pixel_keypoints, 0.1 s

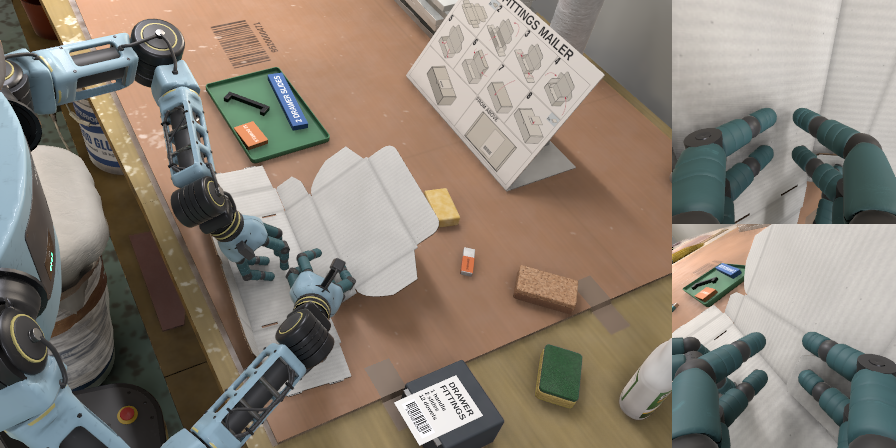R -22 78 1268, 11 -42 90, 88 47 11, 29, tips 18 -22 131, 19 23 131, -19 20 131, -19 -23 131. L -115 70 1311, 47 48 74, 80 -58 -14, 12, tips 19 15 131, 19 -14 131, -19 -17 132, -19 15 131. Base. Camera 1061, 8 -66 -75

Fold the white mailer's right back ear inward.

R479630471472568474495582474i500500500m500502501r500500500 L399517507450547505422578508t500500500i500465503m500479503r500500500 B500500500
